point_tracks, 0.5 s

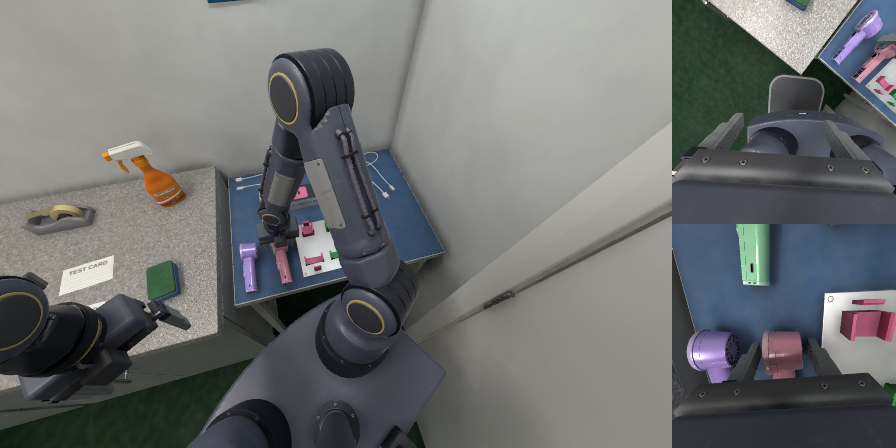R -175 63 795, -14 48 87, 95 -19 26, 64. L -286 194 383, 0 54 84, 69 -61 39, 110. Base. Head -45 58. Camera 736, 0 -53 -85
0: (276.6, 225.4, 0.691)
1: (265.0, 246.3, 0.784)
2: (292.0, 240.6, 0.806)
10: (75.7, 340.3, 0.282)
11: (184.1, 319.5, 0.408)
12: (98.6, 389.3, 0.358)
base: (0.000, 0.000, 0.000)
head: (-0.785, 1.008)

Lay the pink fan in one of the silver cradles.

0: (276.6, 225.4, 0.691)
1: (269.8, 245.3, 0.788)
2: (287.6, 241.6, 0.802)
10: (75.9, 339.9, 0.282)
11: (184.1, 319.3, 0.409)
12: (98.6, 389.0, 0.358)
head: (-0.783, 1.006)
